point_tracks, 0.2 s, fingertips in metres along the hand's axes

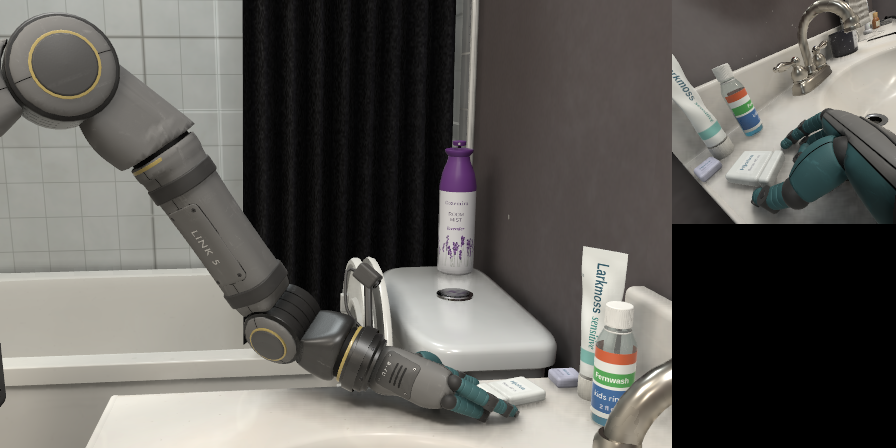R 150 170 679, 84 33 43, 38 19 -90, 35, tips 13 7 105, 13 71 105, 5 37 63. Camera 313, 0 -98 -20
0: (388.5, 366.2, 0.628)
1: (471.4, 384.1, 0.704)
2: (503.6, 407.1, 0.655)
3 thumb: (0.013, 0.007, 0.105)
4 index: (0.013, 0.071, 0.105)
5 middle: (0.005, 0.037, 0.063)

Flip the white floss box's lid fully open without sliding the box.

0: (388.4, 366.3, 0.628)
1: (473.4, 385.6, 0.701)
2: (501.3, 405.5, 0.658)
3 thumb: (0.013, 0.012, 0.105)
4 index: (0.013, 0.066, 0.105)
